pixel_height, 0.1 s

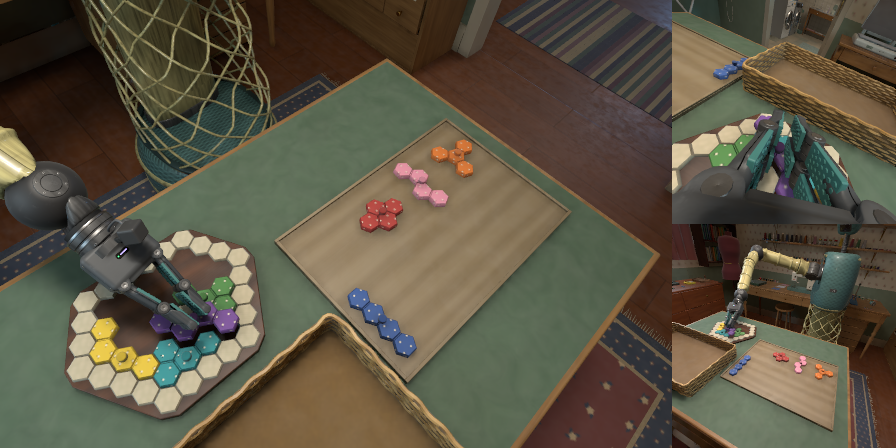R -163 586 207, 73 51 -45, -53 0 -85, 13. Camera 676, 6 85 52, 100 -7 0

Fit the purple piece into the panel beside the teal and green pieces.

R187312089500500500495
